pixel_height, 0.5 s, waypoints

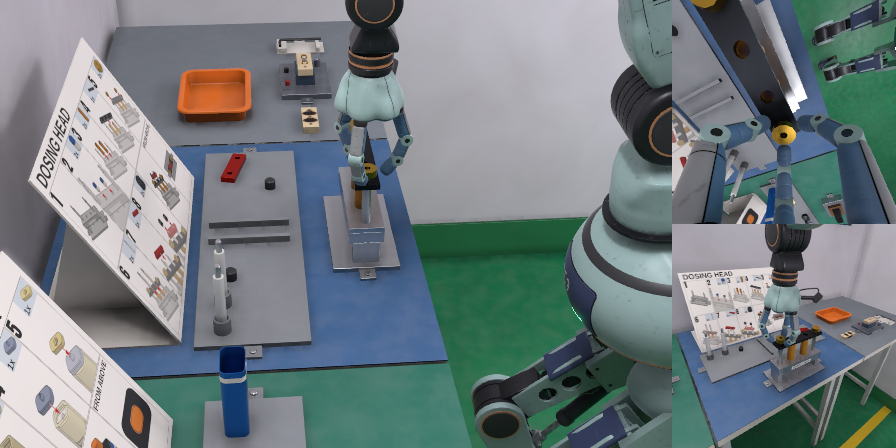R 49 656 1101, 0 100 -1, 65 0 -76, 36, tips 0 -26 146, 23 13 147, -23 13 146. Camera 811, 0 56 83, 100 -1 0

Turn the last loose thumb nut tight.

R367166155500418501473t500510500i491495500m507495500
